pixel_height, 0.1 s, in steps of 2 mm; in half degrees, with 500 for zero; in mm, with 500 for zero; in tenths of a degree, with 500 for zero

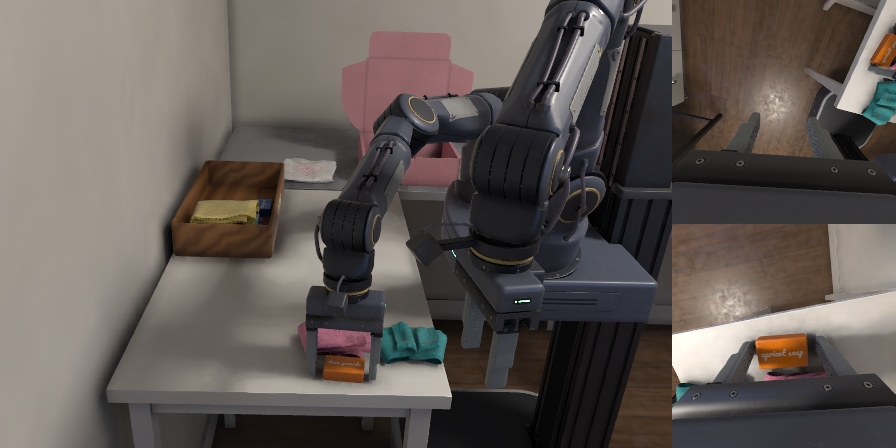R 29 586 749, -1 99 -13, -100 0 10, 80. L 176 414 555, 0 100 0, -18 -1 98, 59. Base. Camera 1371, 1 42 91, 100 -3 0

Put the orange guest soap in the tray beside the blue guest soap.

R342366392 L481354479 B500500500
